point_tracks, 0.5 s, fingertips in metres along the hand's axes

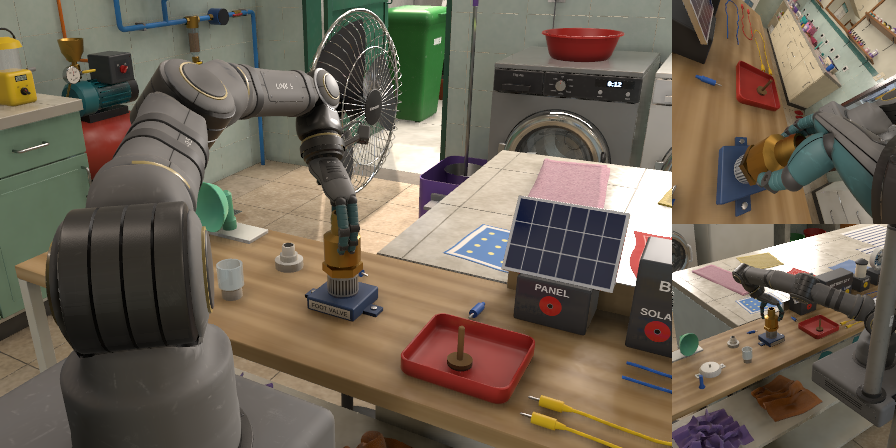R 8 19 943, 1 92 38, 26 37 -89, 51, tips 15 8 105, 18 72 105, 3 71 105. Base. Camera 494, -2 -92 -39
0: (339.9, 156.6, 0.897)
1: (334.4, 227.1, 0.975)
2: (347.6, 246.1, 0.911)
3 thumb: (0.015, 0.008, 0.105)
4 index: (0.018, 0.072, 0.105)
5 middle: (0.003, 0.071, 0.105)
base: (0.000, 0.000, 0.000)

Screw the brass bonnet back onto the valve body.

0: (339.7, 156.6, 0.898)
1: (315.0, 231.4, 0.962)
2: (367.9, 241.4, 0.925)
3 thumb: (0.013, 0.001, 0.104)
4 index: (0.018, 0.080, 0.105)
5 middle: (0.003, 0.079, 0.105)
